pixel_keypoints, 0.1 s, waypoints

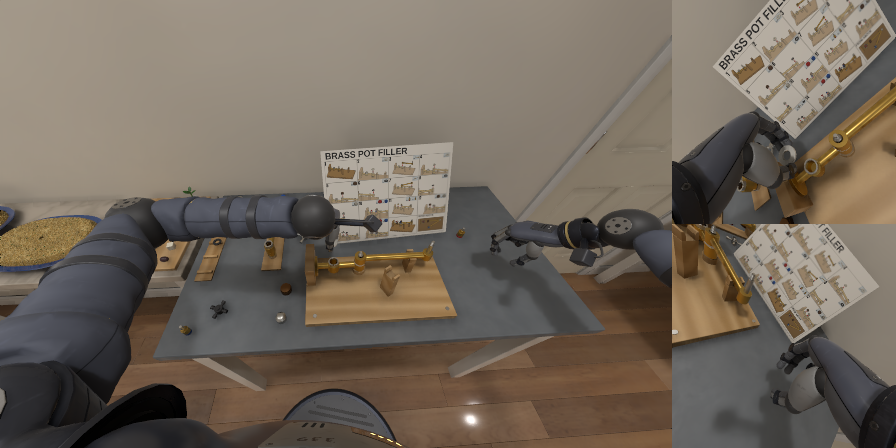R 454 85 599, 0 68 74, -59 -60 55, 30, tips 15 24 124, 24 69 125, 6 69 125, -10 40 66, -22 40 59. L -12 45 585, 0 68 74, -10 73 -67, 24, tips 15 -26 124, 24 -64 125, 6 -66 125, -10 -43 56, -22 -42 51. Base. Camera 609, 0 -68 -73

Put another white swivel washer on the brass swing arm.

R696501500675554503659538496t500500500i500499500m500500500r500500500l500500500 L521483509518538515517524499t502483495i499509497m500506498r500500500l501501501 B500500500
